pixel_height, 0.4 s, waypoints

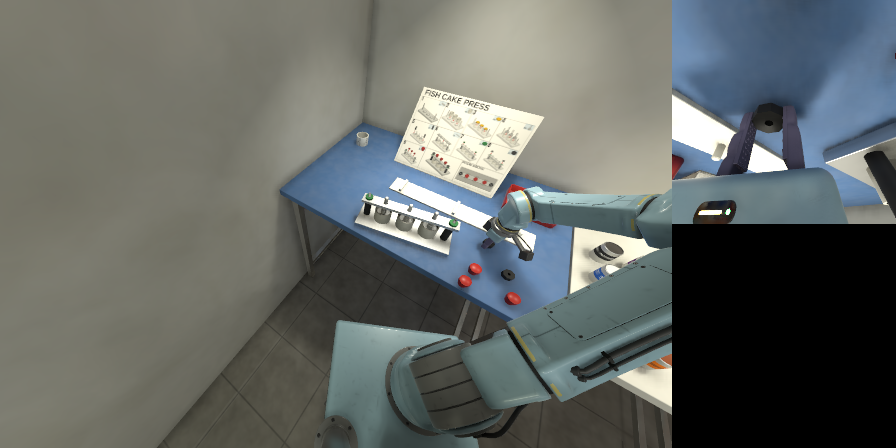R 492 621 396, 0 100 2, -86 1 -51, 31. Camera 637, 0 79 61, 100 0 0

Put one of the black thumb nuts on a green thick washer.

R491227103500493500469
